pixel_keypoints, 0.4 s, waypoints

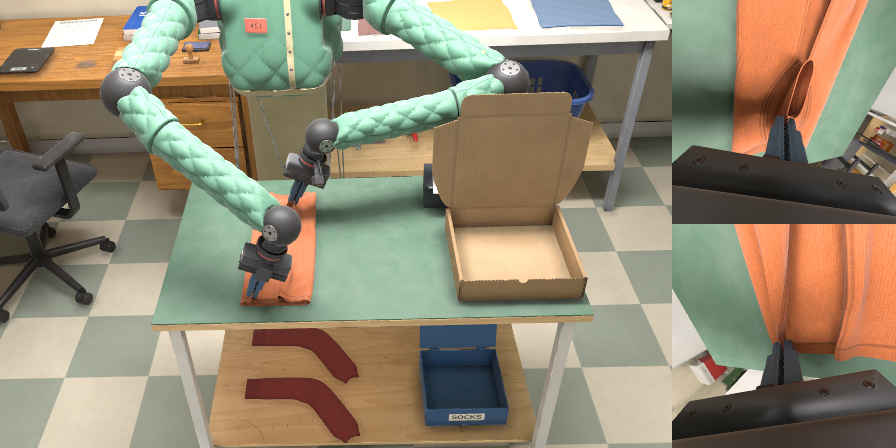R -192 155 1639, -36 73 58, 93 28 22, 3. L -112 -67 1867, -38 72 58, -93 -29 -24, 3. Base. Camera 1165, -4 -78 -62

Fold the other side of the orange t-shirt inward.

R418541498403596500415600499 L449393490438448493443450491 B500500500
